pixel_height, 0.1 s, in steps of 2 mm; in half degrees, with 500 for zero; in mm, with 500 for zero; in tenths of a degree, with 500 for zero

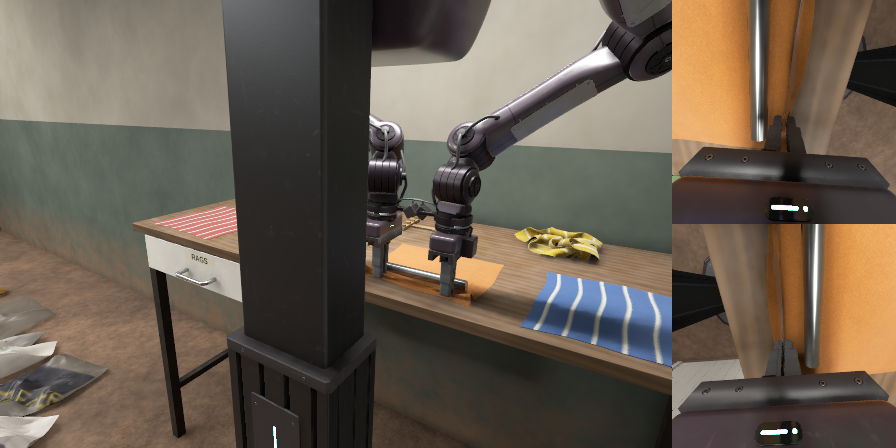R 218 339 703, 0 100 0, 56 0 83, 2. L 96 339 791, 0 100 0, -56 0 -83, 7. Base. Camera 1202, 0 28 96, 100 0 0

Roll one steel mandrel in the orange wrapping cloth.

R446286433500500499503 L379269433501500500499 B500500500
